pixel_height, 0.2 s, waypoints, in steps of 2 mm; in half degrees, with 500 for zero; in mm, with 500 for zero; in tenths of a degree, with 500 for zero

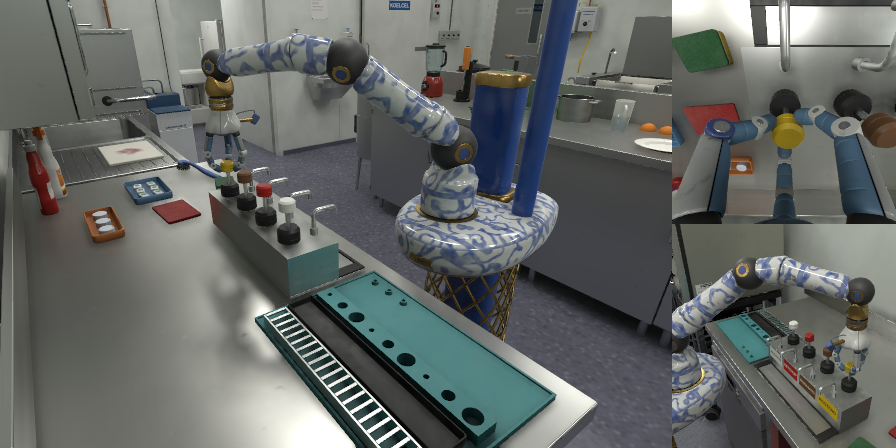R -292 345 1084, -2 100 -1, 8 -1 -100, 26, tips 0 -17 143, 22 9 145, -19 12 145. Base. Camera 1429, 0 43 90, 100 1 0

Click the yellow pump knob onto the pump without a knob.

R227170535500500499512t500537473i451475452m547472451 B500500500
